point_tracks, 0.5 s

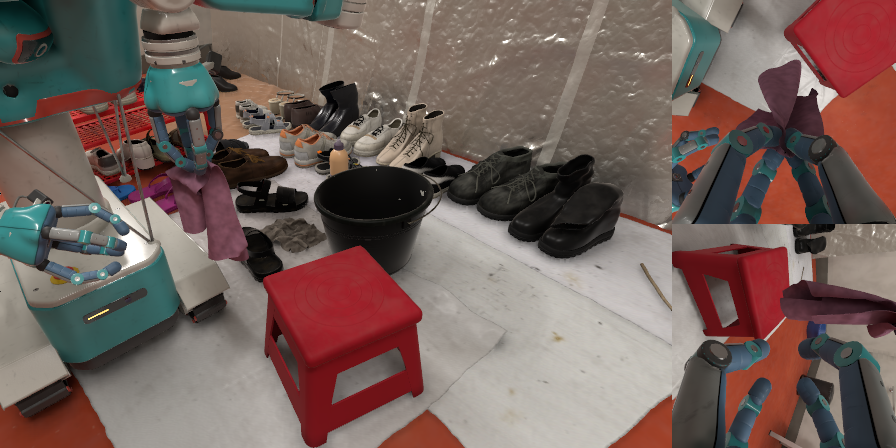R -302 33 569, 87 20 45, 48 -20 -85, 36, tips 0 -25 123, 25 0 123, 0 25 123, -25 0 123. L -184 -82 551, 1 83 56, 85 -30 43, 1, tips 0 7 125, 10 0 124, 0 -7 123, -9 0 125. Camera 740, -2 -83 -56
0: (6.8, 230.4, 0.515)
1: (113.7, 249.8, 0.593)
2: (115.1, 243.8, 0.545)
3: (0.000, -0.025, 0.123)
4: (0.025, 0.000, 0.123)
5: (0.000, 0.025, 0.123)
6: (-0.025, 0.000, 0.123)
10: (175.3, 67.1, 0.484)
11: (203.5, 159.3, 0.555)
12: (188.0, 163.1, 0.547)
13: (0.000, 0.007, 0.125)
14: (0.010, 0.000, 0.124)
15: (0.000, -0.007, 0.123)
16: (-0.009, 0.000, 0.125)

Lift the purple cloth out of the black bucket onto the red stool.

0: (6.7, 230.1, 0.515)
1: (113.7, 249.6, 0.593)
2: (115.0, 243.5, 0.545)
3: (0.000, -0.025, 0.124)
4: (0.024, 0.000, 0.124)
5: (0.000, 0.024, 0.124)
6: (-0.024, 0.000, 0.123)
10: (175.6, 67.1, 0.484)
11: (203.5, 159.5, 0.555)
12: (188.5, 163.1, 0.547)
13: (0.000, -0.010, 0.115)
14: (-0.008, 0.000, 0.113)
15: (0.000, 0.008, 0.112)
16: (0.012, 0.000, 0.112)
